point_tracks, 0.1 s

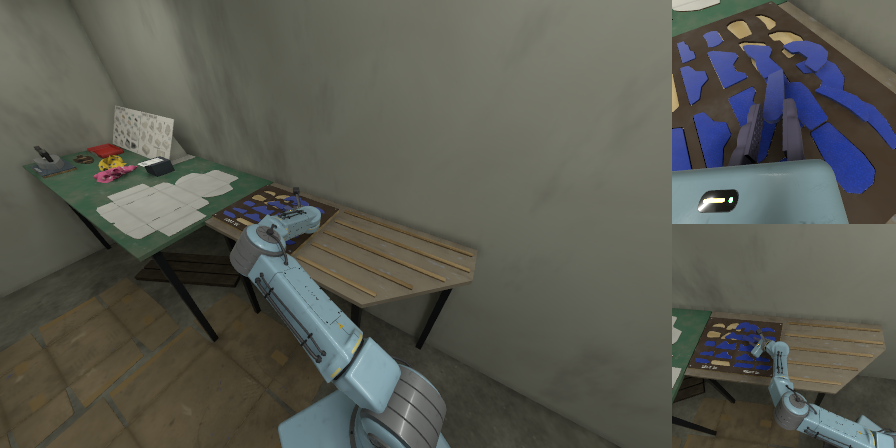R -184 -66 980, -44 -26 86, 85 -43 31, 23. Head -26 38. Camera 620, 0 -79 -62
0: (301.4, 214.1, 0.877)
1: (288.4, 210.0, 0.973)
2: (297.3, 206.0, 0.987)
head: (-0.455, 0.663)

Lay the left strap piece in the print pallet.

0: (301.1, 215.2, 0.881)
1: (288.8, 210.7, 0.979)
2: (296.5, 207.3, 0.990)
